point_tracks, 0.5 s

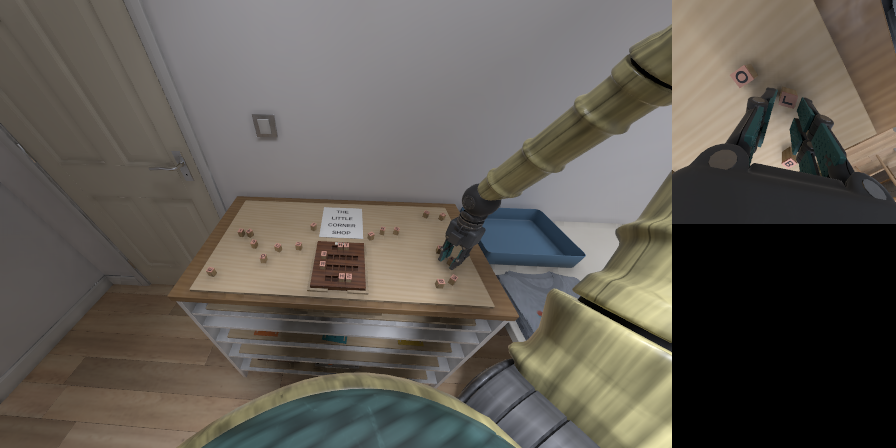R 377 112 733, 0 76 65, 54 55 -64, 30. Head -22 41. Camera 621, 0 -75 -66
0: (464.0, 230.2, 0.656)
1: (443.7, 252.5, 0.749)
2: (457.0, 262.4, 0.717)
head: (-0.384, 0.718)

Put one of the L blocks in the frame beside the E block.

0: (463.2, 231.9, 0.661)
1: (446.9, 256.8, 0.745)
2: (452.2, 260.7, 0.732)
head: (-0.381, 0.718)
